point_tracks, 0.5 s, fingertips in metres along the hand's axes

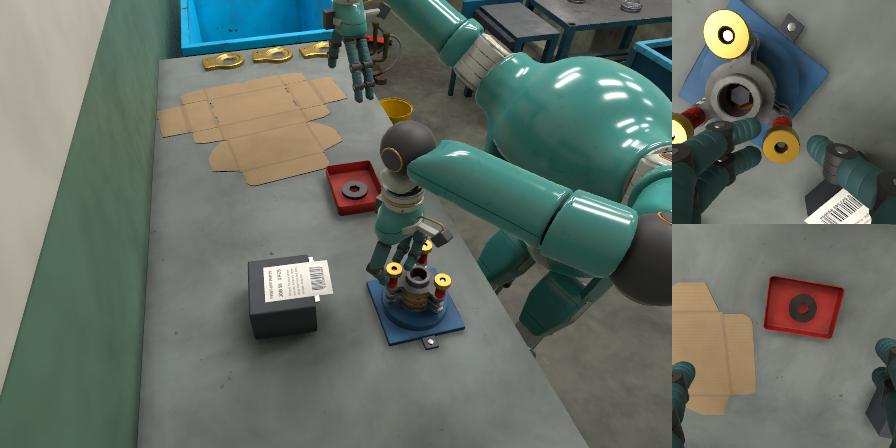R 23 -292 935, 1 72 70, 41 63 -66, 126, tips 0 -75 146, 12 74 147, -12 74 147. L 95 72 774, 1 72 69, -68 51 -53, 33, tips 0 25 145, 12 -24 147, -12 -24 146. Base. Camera 715, -1 -72 -70
0: (346.6, 13.1, 0.852)
1: (331.3, 60.4, 0.983)
2: (363.2, 91.9, 0.887)
3 thumb: (0.000, -0.075, 0.146)
4 index: (0.012, 0.074, 0.147)
5 middle: (-0.012, 0.074, 0.147)
10: (399.3, 213.0, 0.691)
11: (382.9, 276.3, 0.760)
12: (402.6, 258.3, 0.787)
13 thumb: (0.000, 0.025, 0.145)
14 index: (0.012, -0.024, 0.147)
15 middle: (-0.012, -0.024, 0.146)
base: (0.000, 0.000, 0.000)

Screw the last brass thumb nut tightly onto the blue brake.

0: (346.6, 13.0, 0.852)
1: (331.3, 60.3, 0.983)
2: (363.1, 91.8, 0.887)
10: (400.6, 213.3, 0.689)
11: (399.2, 275.9, 0.759)
12: (389.8, 258.8, 0.786)
13 thumb: (0.000, 0.018, 0.145)
14 index: (0.012, -0.018, 0.147)
15 middle: (-0.012, -0.019, 0.146)
